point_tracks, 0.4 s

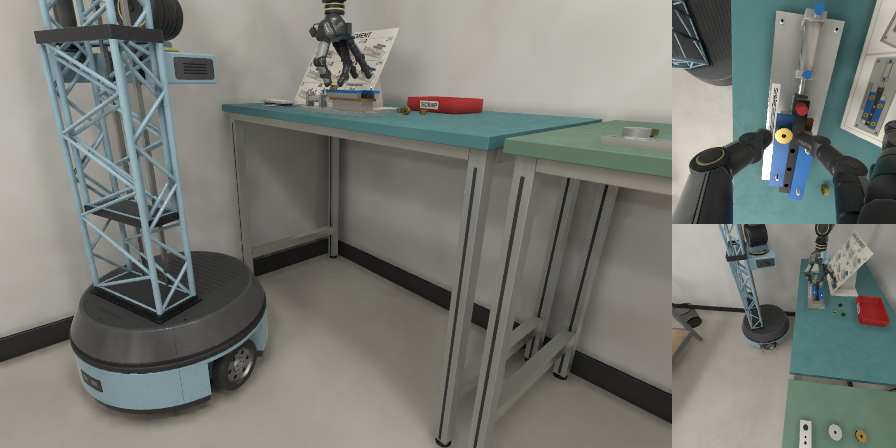R -5 -450 1215, 0 94 35, 72 -24 65, 30, tips 0 -28 176, 30 125 157, 0 25 178, -30 125 157. Base. Camera 951, 1 -94 -35
0: (333.6, 35.2, 1.173)
1: (327.7, 77.9, 1.199)
2: (339.2, 77.9, 1.231)
3: (0.000, -0.028, 0.176)
4: (0.030, 0.125, 0.157)
5: (0.000, 0.025, 0.178)
6: (-0.030, 0.125, 0.157)
base: (0.000, 0.000, 0.000)

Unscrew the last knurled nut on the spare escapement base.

0: (334.0, 35.3, 1.173)
1: (325.8, 78.0, 1.215)
2: (341.8, 78.0, 1.215)
3: (0.000, -0.028, 0.175)
5: (0.000, 0.026, 0.178)
